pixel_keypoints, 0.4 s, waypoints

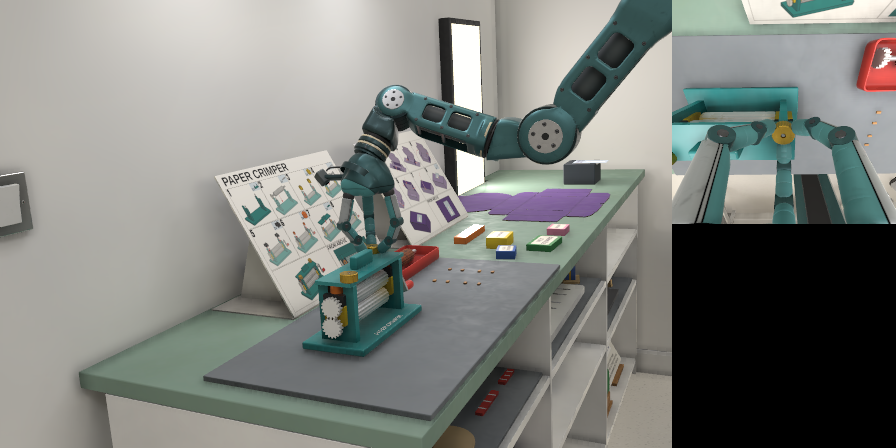R 64 36 1254, 8 98 19, 86 -17 48, 22, tips 0 -20 152, 17 10 152, -16 9 152. Base. Camera 1277, -7 -98 -19

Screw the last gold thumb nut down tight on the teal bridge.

R530428499527529509543528491t500500500i499499499m502499499
